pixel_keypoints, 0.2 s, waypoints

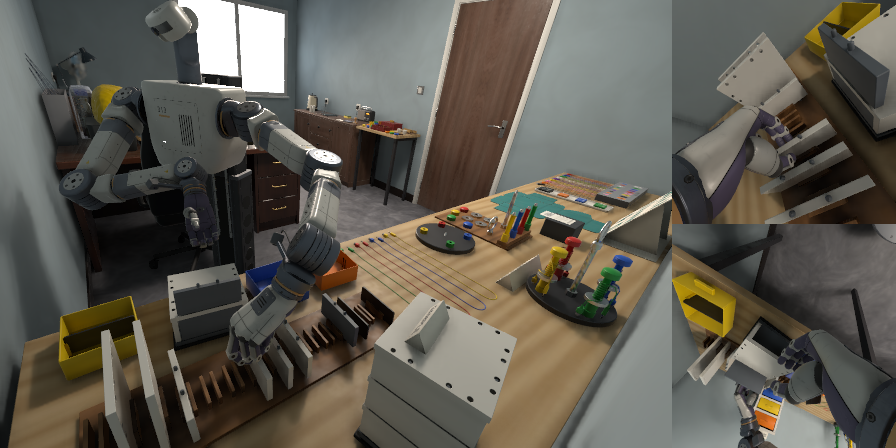R -355 27 768, 47 42 -78, -8 90 43, 27, tips 15 25 125, 21 68 126, 4 68 126, -12 68 122, -28 71 109. L -148 231 550, -8 89 45, 81 -20 55, 16, tips 15 -31 124, 23 -63 126, 7 -62 125, -10 -40 66, -21 -39 59. Base. Camera 1314, 8 -89 -44

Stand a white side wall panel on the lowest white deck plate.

R357486500360500498362528502t499500500i501500500m500500500r500500500l500500500 L416612501429680503407695498t500500500i499500500m500500500r500500500l500500500 B500500500
